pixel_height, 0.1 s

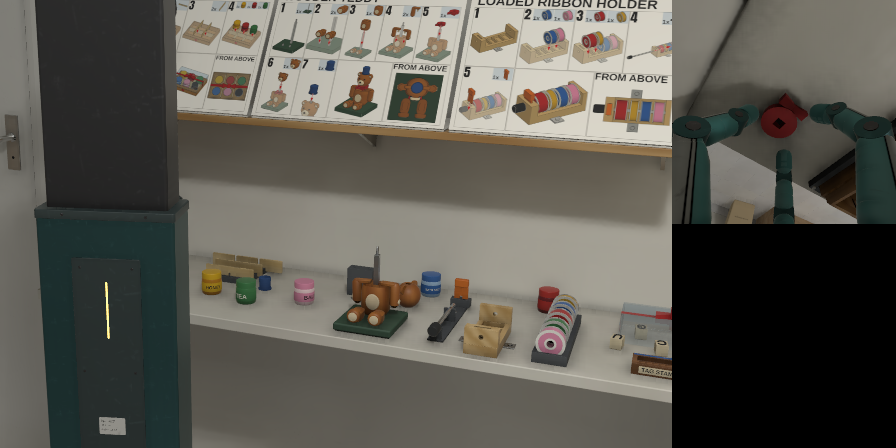R -468 611 2132, 0 100 0, -20 0 -98, 59, tips 0 -38 152, 33 19 153, -33 19 153. Base. Camera 641, 1 24 97, 100 -2 0

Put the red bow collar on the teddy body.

R141252018500500500491t500505500i495497500m505497500 B500500500
